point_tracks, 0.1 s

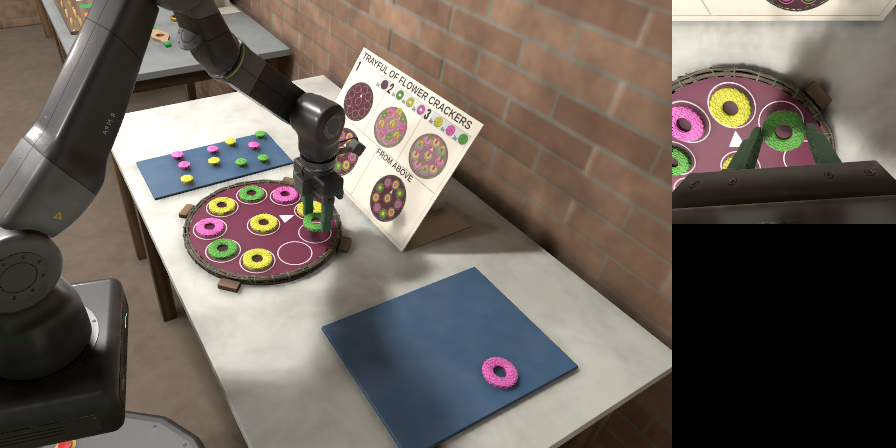R -39 -14 1092, -4 78 63, 57 53 -62, 56. Base. Camera 739, 4 -77 -63
0: (317.1, 167.1, 1.016)
1: (305.9, 206.8, 1.115)
2: (326.3, 226.2, 1.068)
base: (0.000, 0.000, 0.000)

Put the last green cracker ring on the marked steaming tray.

0: (315.4, 169.2, 1.022)
1: (304.1, 208.2, 1.121)
2: (324.3, 227.5, 1.075)
